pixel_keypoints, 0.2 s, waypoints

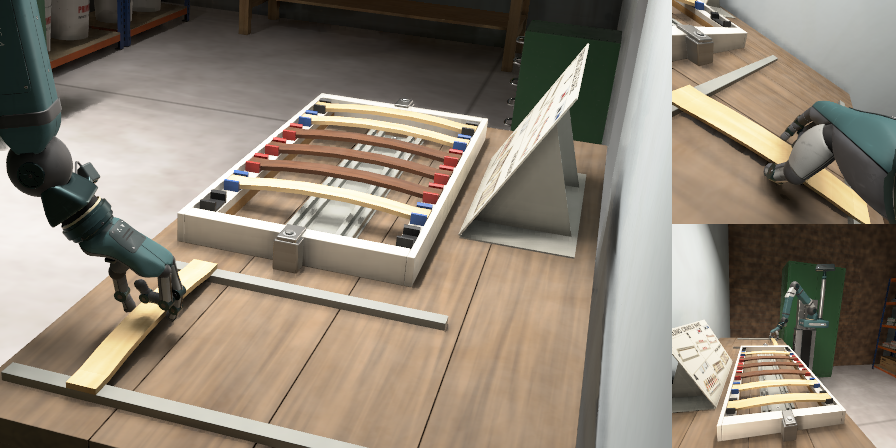R -242 109 1243, -1 81 59, 96 18 -23, 27, tips 15 17 124, 15 76 125, 7 43 74. Base. Camera 649, 7 -91 -40

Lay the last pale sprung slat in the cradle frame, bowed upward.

R305515501301620500329629501t500504500i500495500m500500500 B500500500
